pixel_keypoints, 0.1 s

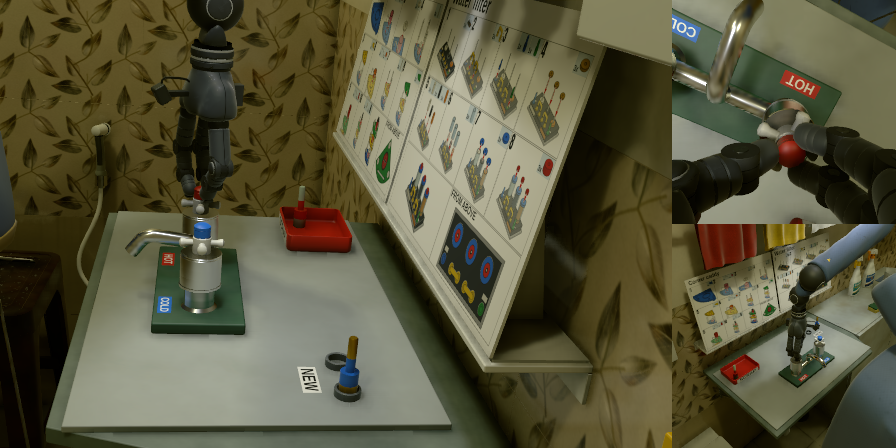R -194 -55 1216, -12 93 35, -51 -36 78, 7, tips 0 -15 174, 15 16 177, -15 14 176. Camera 510, 10 -94 -33

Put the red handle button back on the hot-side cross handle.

R373326502372450500363440503t500498500i500502500m500502500
